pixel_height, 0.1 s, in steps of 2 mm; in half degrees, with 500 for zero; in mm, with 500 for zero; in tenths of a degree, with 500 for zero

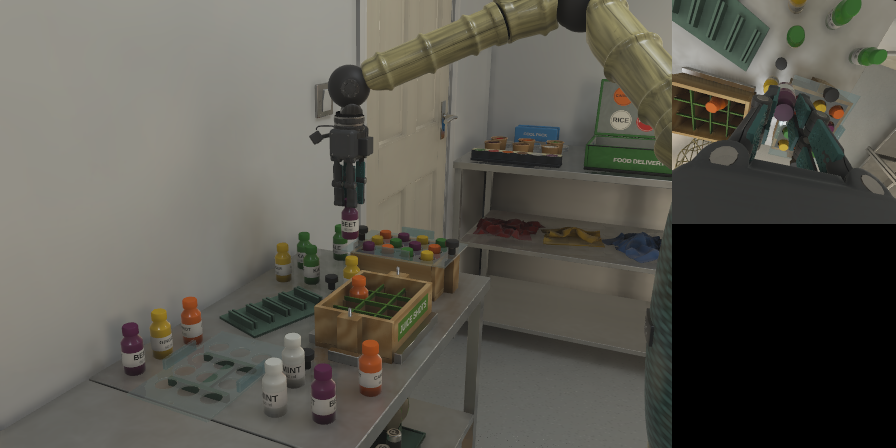R 24 366 1354, 0 100 0, 47 0 88, 23. Base. Camera 1399, 0 30 95, 100 1 0

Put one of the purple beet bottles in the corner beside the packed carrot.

R356200519499500499496 B500500500
